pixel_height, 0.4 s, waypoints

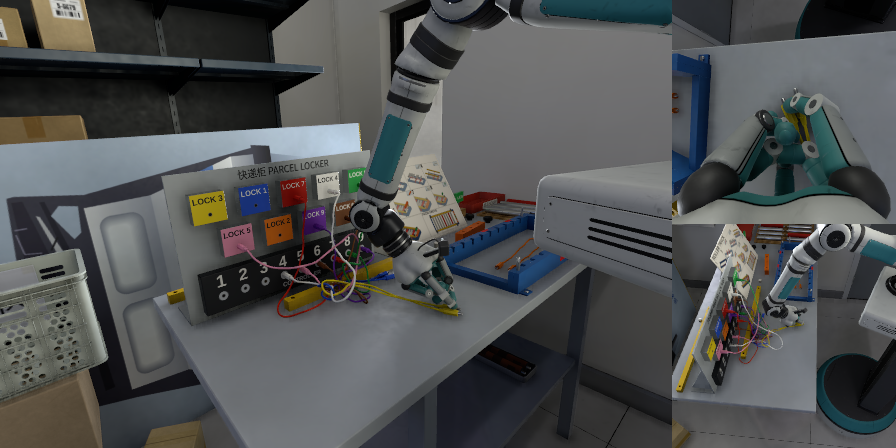R 212 367 662, 61 78 -15, -75 63 20, 25, tips 0 16 122, 13 -6 146, -15 -21 75, 12 -15 97, -15 -6 147. Base. Camera 386, -2 27 96, 100 7 0

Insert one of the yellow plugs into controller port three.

R445299012500452500507t500512481i504506501m502503515r500498496l500500500 B500500500
